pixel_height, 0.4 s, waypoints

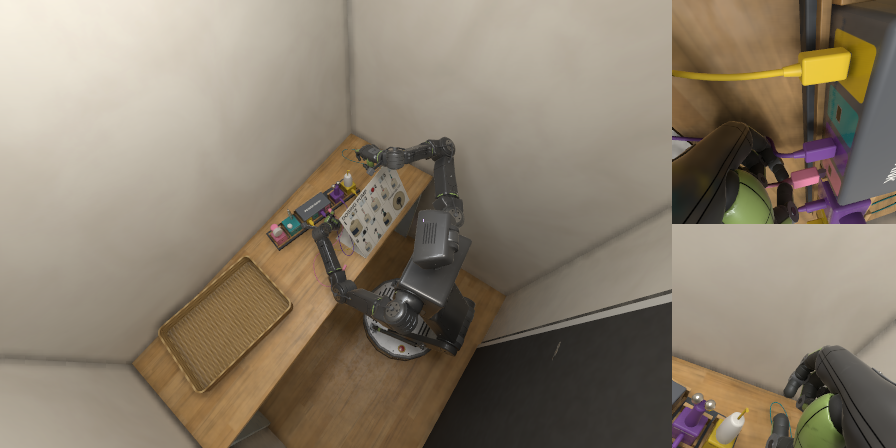R 40 1079 844, -26 95 19, -58 -31 75, 9, tips 17 30 107, 18 64 108, 6 44 74, -10 40 66, -22 39 60. L -104 1398 775, 36 8 93, -3 -99 10, 0, tips 18 -37 106, 19 -53 108, 6 -45 63, -10 -43 56, -22 -42 51. Base. Camera 1449, -6 89 45, 100 7 0

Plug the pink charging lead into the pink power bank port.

R361162370500500500501t500499500i500500500m500500500r500500500l500500500 L333212049500501500500t501492496i501507496m500500500r500500500l500500500 B500500500
